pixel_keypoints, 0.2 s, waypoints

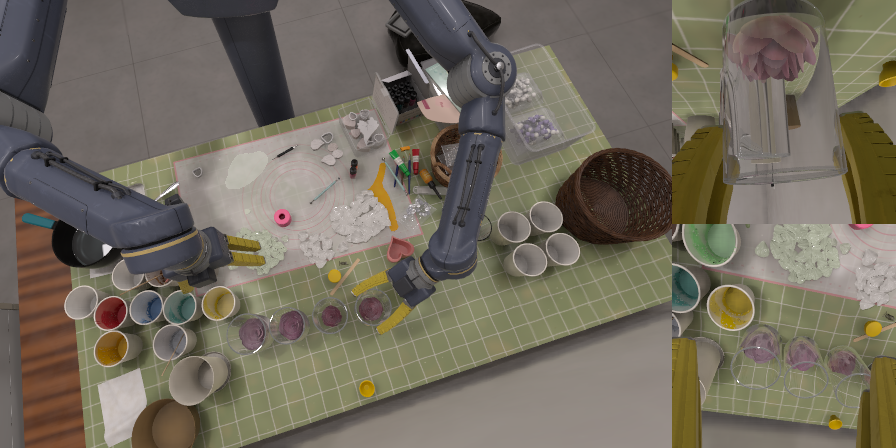R -214 84 659, 3 29 96, 94 -35 8, 110. L 79 197 800, -64 59 49, 54 80 -25, 77. Camera 931, -3 -29 -96

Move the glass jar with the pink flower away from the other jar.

R362546500354584500421545500 L585583486557648489534599486
